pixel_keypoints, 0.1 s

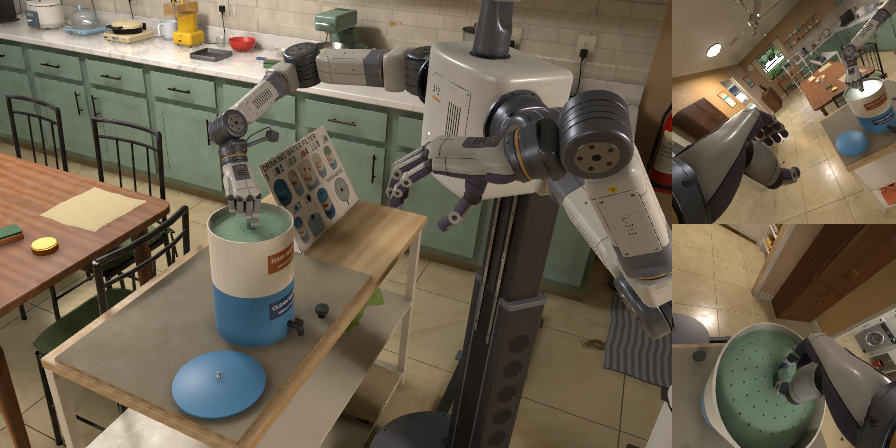R -198 -7 1367, -2 88 48, 40 45 -80, 6, tips 15 33 124, 15 63 125, 6 45 63, -10 43 56, -22 42 50. L 114 -22 750, -40 70 59, 81 57 -13, 50, tips 15 -14 125, 21 -79 125, 4 -79 125, -13 -80 121, -27 -82 110. Base. Camera 1776, 3 -87 -49

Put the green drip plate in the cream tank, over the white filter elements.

R412426502413493499417499504t502520493i503481493m500500500r500500500l500500500 L637362500609494501567451500t500500500i500500500m500500500r500500500l500500500 B500500500
